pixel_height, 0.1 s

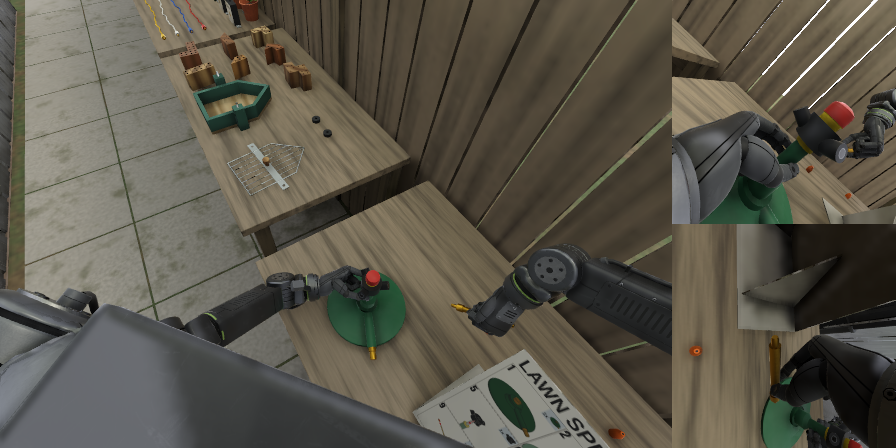R 286 620 194, -19 89 42, -37 33 -87, 1, tips 13 29 104, 13 48 106, 5 38 53, -8 36 47, -18 35 43. L 73 670 260, 86 4 -51, -51 1 -86, 16, tips 13 -25 104, 20 -54 105, 6 -54 105, -9 -35 47, -18 -35 43. Base. Camera 769, 0 83 56, 100 0 0

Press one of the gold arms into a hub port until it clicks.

R445295178505468512499t501513495i502487495m500500500r500499501l500500500 L367291099500500500485t502482493i498512496m499509496r500500500l500500500 B500500500
